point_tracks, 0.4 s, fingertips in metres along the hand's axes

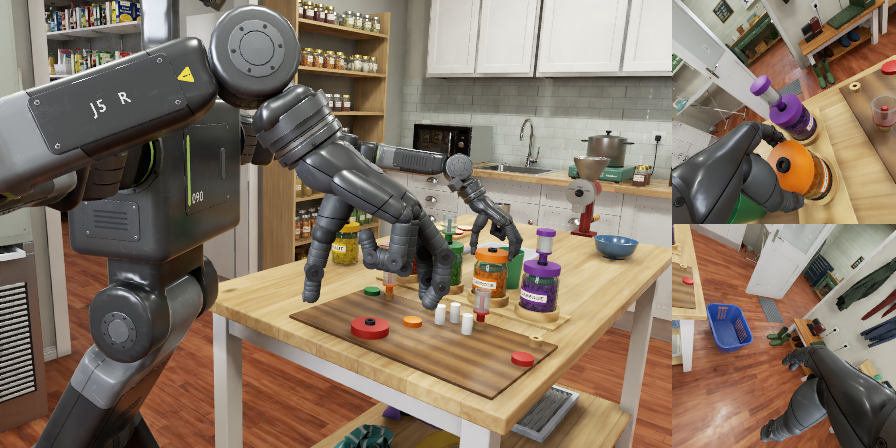R 31 60 497, -3 98 22, 100 3 1, 91, tips 15 -6 124, 24 100 125, 6 100 125, -10 41 66, -21 39 60. L 383 69 1349, -4 98 21, -90 -12 41, 73, tips 14 -4 125, 23 -92 126, 6 -92 125, -10 -43 56, -22 -42 51. Base. Camera 480, 3 -98 -21
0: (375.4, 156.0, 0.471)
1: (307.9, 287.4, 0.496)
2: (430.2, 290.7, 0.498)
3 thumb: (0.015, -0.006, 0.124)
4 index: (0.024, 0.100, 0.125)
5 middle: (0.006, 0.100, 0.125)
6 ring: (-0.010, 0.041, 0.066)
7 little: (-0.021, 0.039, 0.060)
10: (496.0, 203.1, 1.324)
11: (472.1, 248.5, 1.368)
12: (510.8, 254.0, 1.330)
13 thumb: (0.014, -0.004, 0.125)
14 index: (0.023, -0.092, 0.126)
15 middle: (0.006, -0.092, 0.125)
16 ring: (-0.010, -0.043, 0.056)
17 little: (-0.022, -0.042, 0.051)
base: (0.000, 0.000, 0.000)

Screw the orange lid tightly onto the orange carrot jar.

0: (376.7, 156.5, 0.471)
1: (308.8, 288.0, 0.496)
2: (431.7, 291.4, 0.497)
3 thumb: (0.015, -0.006, 0.125)
10: (496.3, 204.7, 1.323)
11: (479.2, 249.1, 1.380)
12: (504.5, 256.7, 1.317)
13 thumb: (0.015, -0.037, 0.122)
14 index: (0.022, -0.076, 0.126)
15 middle: (0.006, -0.076, 0.124)
